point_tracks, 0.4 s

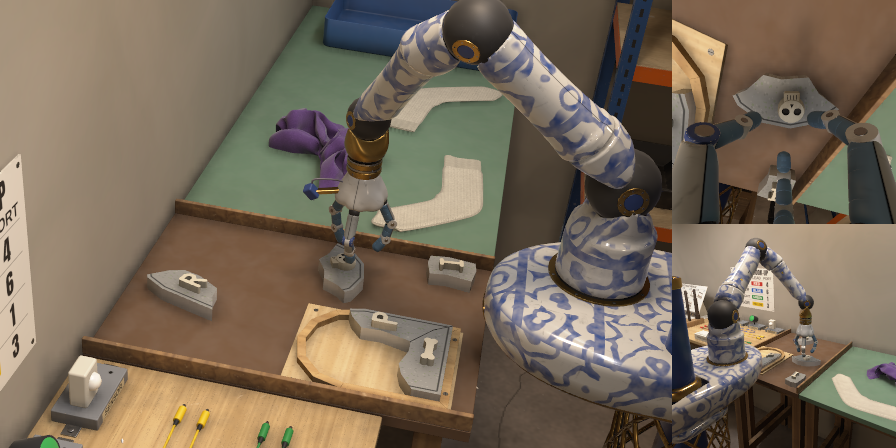R 36 37 1860, -7 85 53, 30 -49 82, 59, tips 0 -37 147, 33 19 147, -32 19 147. Base. Camera 1083, 9 -85 -53
0: (361.2, 185.4, 1.796)
1: (348.9, 255.3, 1.827)
2: (361.8, 232.9, 1.892)
3: (0.000, -0.037, 0.147)
4: (0.033, 0.019, 0.147)
5: (-0.032, 0.019, 0.147)
base: (0.000, 0.000, 0.000)

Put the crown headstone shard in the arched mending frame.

0: (361.5, 185.3, 1.796)
1: (349.1, 255.2, 1.827)
2: (362.0, 232.7, 1.892)
3: (0.000, -0.037, 0.146)
5: (-0.033, 0.019, 0.147)
base: (0.017, -0.001, -0.004)
